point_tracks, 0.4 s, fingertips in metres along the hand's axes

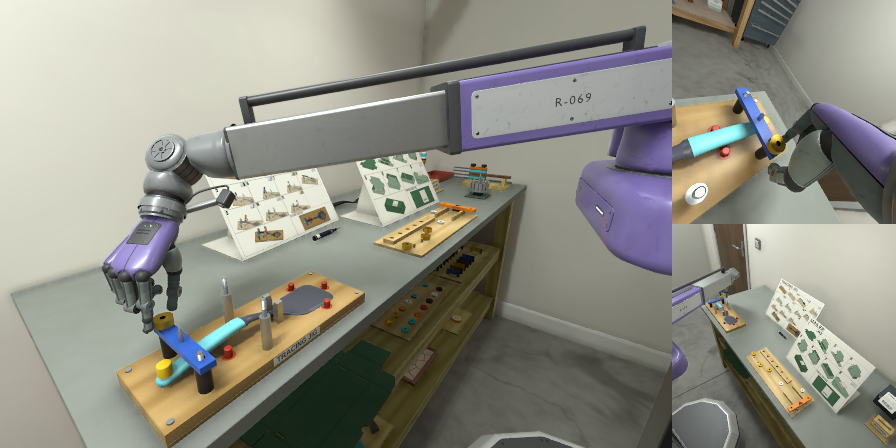R -254 128 467, 1 95 33, -17 32 -93, 17, tips 15 23 122, 15 74 123, 7 36 86, -8 31 78, -18 32 70. Base. Camera 358, -1 -95 -32
0: (143.1, 234.0, 0.428)
1: (167.9, 304.3, 0.485)
2: (150.6, 319.1, 0.450)
3 thumb: (0.015, 0.023, 0.122)
4 index: (0.015, 0.074, 0.123)
5 middle: (0.007, 0.036, 0.086)
6 ring: (-0.008, 0.031, 0.078)
7 little: (-0.018, 0.032, 0.070)
base: (0.000, 0.000, 0.000)

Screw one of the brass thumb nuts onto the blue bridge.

0: (143.6, 232.6, 0.432)
1: (167.7, 302.9, 0.487)
2: (151.5, 316.6, 0.455)
4 index: (0.015, 0.070, 0.122)
6 ring: (-0.009, 0.031, 0.077)
7 little: (-0.017, 0.032, 0.070)
